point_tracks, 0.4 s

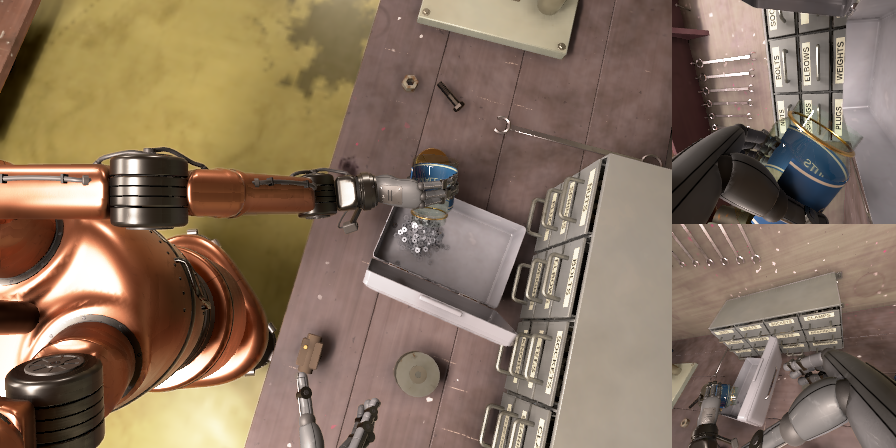R 2 200 605, 15 -79 60, 84 43 34, 81, tips 13 -10 103, 18 89 104, 3 90 105, -11 90 102. L 176 -72 924, 73 -36 57, -68 -31 67, 73, tips 14 5 105, 17 -80 105, 3 -80 106, -10 -81 102. Camera 1015, -1 -19 -98
0: (319.4, 507.7, 0.533)
1: (300.2, 379.8, 0.587)
2: (371.9, 406.6, 0.622)
3: (0.013, -0.010, 0.103)
4: (0.018, 0.089, 0.104)
5: (0.003, 0.090, 0.105)
6: (-0.011, 0.090, 0.102)
10: (387.8, 206.2, 0.855)
11: (412.7, 176.6, 0.955)
12: (454.4, 190.0, 0.893)
13: (0.014, 0.005, 0.105)
14: (0.017, -0.080, 0.105)
15: (0.003, -0.080, 0.106)
16: (-0.010, -0.081, 0.102)

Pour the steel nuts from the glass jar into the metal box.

0: (319.2, 507.8, 0.533)
1: (300.1, 379.8, 0.587)
2: (371.8, 406.7, 0.622)
10: (388.6, 187.2, 0.846)
11: (412.5, 175.0, 0.955)
12: (448.8, 174.5, 0.900)
13: (0.013, -0.030, 0.105)
14: (0.018, -0.059, 0.107)
15: (0.003, -0.071, 0.105)
16: (-0.011, -0.075, 0.103)
